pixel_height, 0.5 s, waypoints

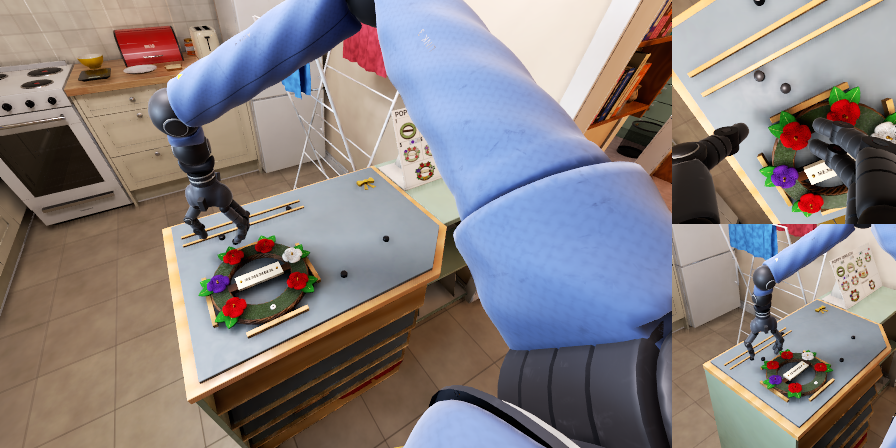R -318 575 584, 0 100 -1, 100 0 -2, 81, tips 0 -58 176, 15 47 177, -15 45 176. Base. Camera 682, 0 68 74, 100 0 0

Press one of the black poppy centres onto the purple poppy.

R231233052501450501464t500521484i500482484m500485485 B500500500
